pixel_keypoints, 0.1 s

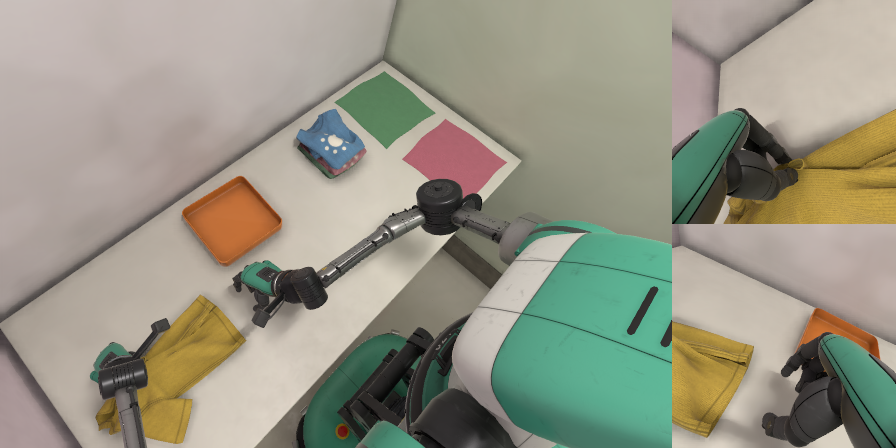R -201 168 903, -35 57 74, -70 -68 19, 29, tips 15 16 124, 15 78 125, 7 43 74, -10 40 66, -22 39 60. L -440 312 870, 3 52 85, 88 39 -27, 0, tips 15 -39 125, 16 -54 126, 7 -44 66, -10 -41 57, -21 -40 52. Base. Camera 992, 10 -46 -88

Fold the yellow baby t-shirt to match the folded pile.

Rt500500500i500500500m500500500r500500500l500500500 L273689500307715498296703502t500516499i499484499m500502506r500501508l500501504 B500500500
